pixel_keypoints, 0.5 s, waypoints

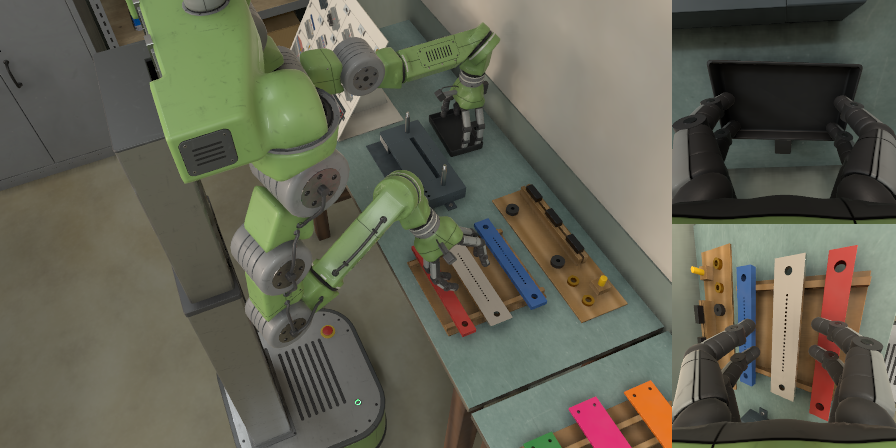R 265 91 1269, 60 58 56, -76 63 17, 62, tips 18 -39 146, 18 39 147, -18 39 147, -18 -39 147. L 325 -253 1611, -2 64 76, -29 -73 61, 111, tips 18 64 146, 18 -64 147, -18 -63 147, -18 63 147. Base. Camera 1999, -8 -62 -78

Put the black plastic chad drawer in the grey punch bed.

R597516500644545499610585500t500500500i500500500m500500500r500500500 L631291490611321494634375488t500507499i500491499m500490498r500509498 B500500500
